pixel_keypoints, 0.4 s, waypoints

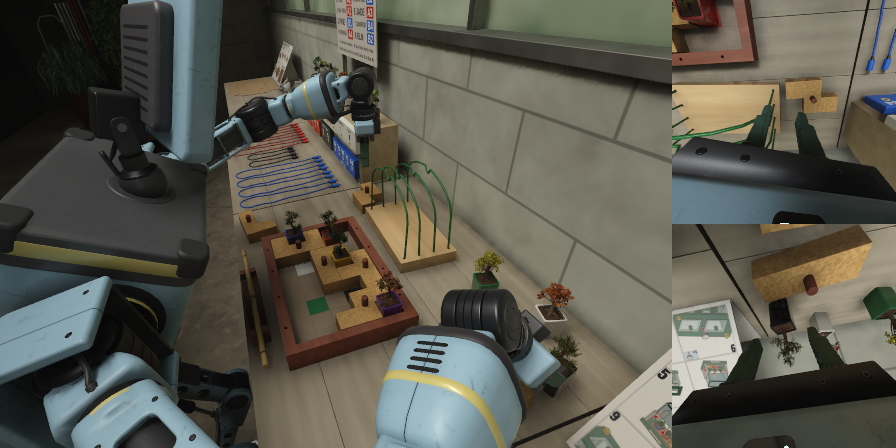R 307 207 534, 66 46 60, -36 -50 78, 64. L 83 -186 1001, 8 83 55, -1 -55 83, 34. Base. Camera 601, -8 -83 -56

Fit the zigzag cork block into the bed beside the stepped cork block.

L527372612528420603530430608 B500500500
